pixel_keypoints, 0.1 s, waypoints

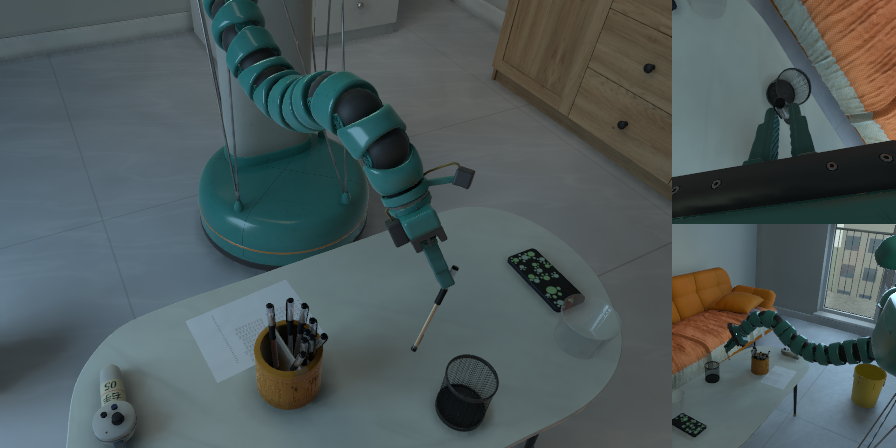R 160 78 820, 43 86 28, 5 28 -96, 13. Camera 837, 5 -73 -68

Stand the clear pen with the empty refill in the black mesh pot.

R571483491613579471612590483
